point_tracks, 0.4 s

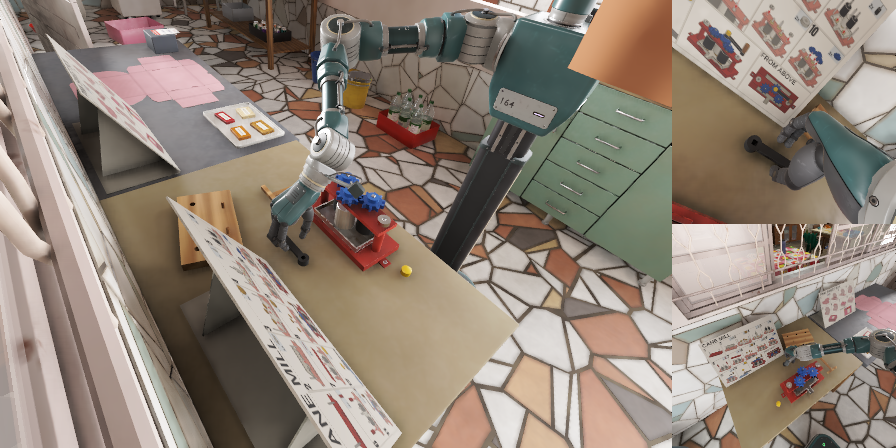R -99 35 736, -11 70 71, -76 39 -51, 36, tips 15 21 125, 24 72 125, 6 72 125, -10 41 66, -21 39 59. Base. Camera 592, 11 -70 -71
0: (293.0, 198.7, 0.651)
1: (302.0, 233.0, 0.750)
2: (281.5, 243.3, 0.722)
3: (0.015, 0.021, 0.125)
4: (0.024, 0.072, 0.125)
5: (0.006, 0.072, 0.125)
6: (-0.010, 0.041, 0.066)
7: (-0.021, 0.039, 0.059)
base: (0.000, 0.000, 0.000)

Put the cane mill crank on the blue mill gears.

0: (293.2, 204.1, 0.660)
1: (300.2, 238.3, 0.756)
2: (283.8, 246.6, 0.733)
3: (0.015, 0.027, 0.125)
4: (0.024, 0.067, 0.125)
5: (0.006, 0.067, 0.125)
